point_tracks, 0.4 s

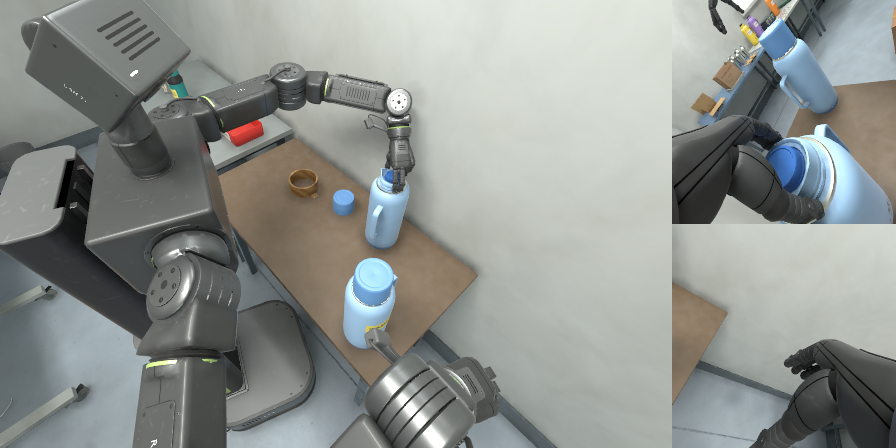R 153 230 421, 0 62 78, 93 -29 24, 81, tips 13 -10 103, 18 89 104, 3 90 105, -11 90 102, -24 88 86. L 163 -128 859, 0 62 78, -13 -77 62, 67, tips 22 -1 104, 18 -81 105, 4 -79 105, -8 -36 47, -19 -35 43. Base. Camera 872, 0 -62 -78
0: (475.5, 365.7, 0.327)
1: (412.8, 402.7, 0.409)
2: (473.1, 372.4, 0.433)
3: (0.013, -0.010, 0.103)
4: (0.018, 0.089, 0.104)
5: (0.003, 0.090, 0.105)
6: (-0.011, 0.090, 0.102)
7: (-0.024, 0.088, 0.086)
10: (398.8, 143.5, 0.766)
11: (388.3, 168.4, 0.886)
12: (395.6, 189.0, 0.833)
13: (0.022, -0.001, 0.104)
14: (0.018, -0.081, 0.105)
15: (0.004, -0.079, 0.105)
16: (-0.008, -0.036, 0.047)
17: (-0.019, -0.035, 0.043)
base: (0.000, 0.000, 0.000)

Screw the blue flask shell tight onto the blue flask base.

0: (475.5, 365.8, 0.327)
1: (412.8, 402.8, 0.409)
2: (473.0, 372.5, 0.433)
10: (398.6, 143.9, 0.767)
11: (387.7, 167.1, 0.892)
12: (396.1, 191.0, 0.829)
13: (0.015, 0.006, 0.104)
14: (0.019, -0.086, 0.105)
15: (0.005, -0.089, 0.105)
16: (-0.008, -0.035, 0.052)
17: (-0.019, -0.034, 0.046)
